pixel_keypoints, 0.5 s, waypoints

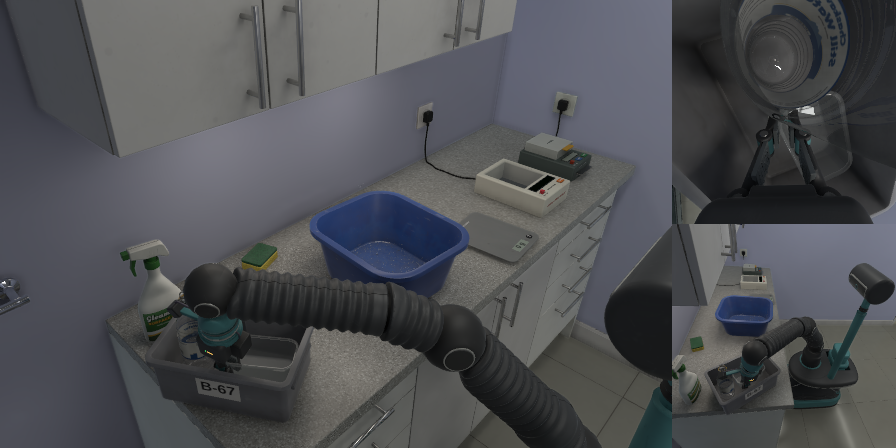R -189 257 946, -3 68 73, 45 -64 62, 9. Camera 760, 0 -85 -53

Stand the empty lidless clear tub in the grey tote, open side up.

R385659500390719503397705498
